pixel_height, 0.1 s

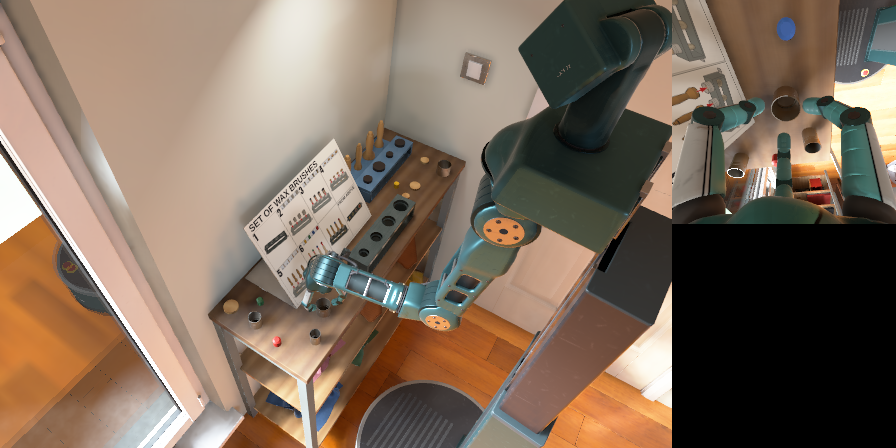R -30 1165 705, 0 100 0, 28 0 -96, 52, tips 0 -35 152, 30 17 153, -30 17 153. Base. Camera 1233, 1 77 64, 100 -1 0

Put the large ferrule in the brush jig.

R322301053500500500501t500500500i500500500m500500500
